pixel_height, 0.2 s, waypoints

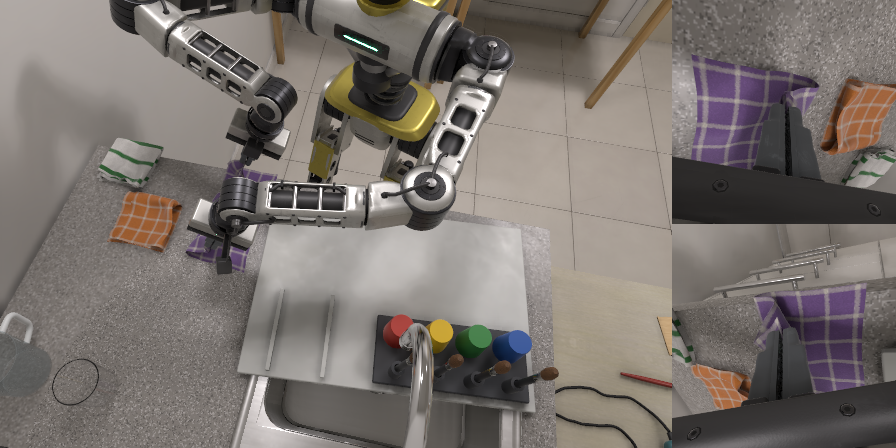R -167 765 551, -38 92 8, 90 39 -18, 2. L -217 777 359, -41 91 8, -89 -42 18, 2. Base. Camera 1011, 3 89 46, 100 -3 0

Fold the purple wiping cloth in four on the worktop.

R257165225500500497498 L221246220500500495499
